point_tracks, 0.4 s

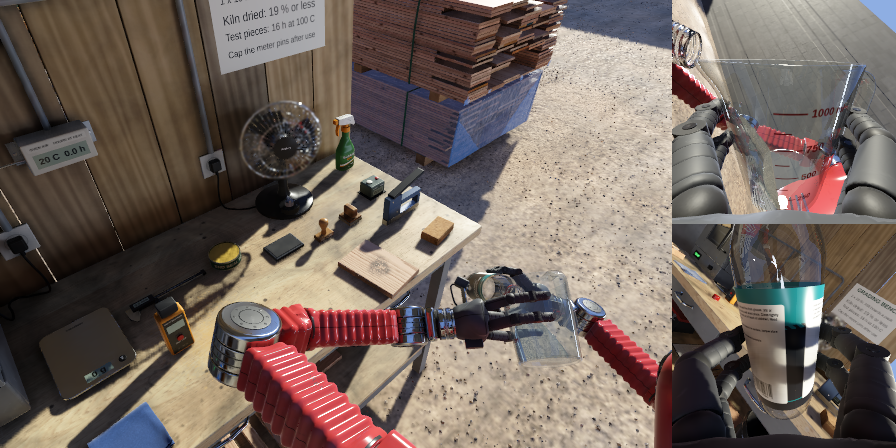R 376 157 1032, -96 -29 2, 30 -95 10, 65, tips 18 -42 147, 18 39 146, -18 39 146, -18 -42 146. L 368 169 772, 97 -13 -19, -23 -47 -85, 114, tips 18 63 148, 18 -68 148, -18 -61 147, -18 60 147. Camera 1822, 0 -77 -64
0: (536.6, 302.0, 1.029)
1: (484.5, 304.2, 1.027)
2: (493.5, 270.6, 1.036)
3: (0.018, -0.042, 0.147)
4: (0.018, 0.039, 0.146)
5: (-0.018, 0.039, 0.146)
6: (-0.018, -0.042, 0.146)
10: (468.5, 320.9, 0.795)
11: (543.5, 304.4, 0.714)
12: (530.3, 325.2, 0.829)
13: (0.018, 0.063, 0.148)
14: (0.018, -0.068, 0.148)
15: (-0.018, -0.061, 0.147)
16: (-0.018, 0.060, 0.147)

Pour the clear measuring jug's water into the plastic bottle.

0: (536.6, 302.0, 1.028)
1: (485.3, 301.3, 1.028)
2: (492.8, 273.5, 1.035)
3: (0.018, -0.030, 0.145)
4: (0.018, 0.015, 0.141)
5: (-0.018, 0.014, 0.141)
6: (-0.018, -0.015, 0.141)
10: (468.7, 318.9, 0.793)
11: (542.6, 301.4, 0.721)
12: (531.4, 323.1, 0.820)
13: (0.018, 0.045, 0.150)
14: (0.018, -0.048, 0.152)
15: (-0.018, -0.031, 0.148)
16: (-0.018, 0.030, 0.148)
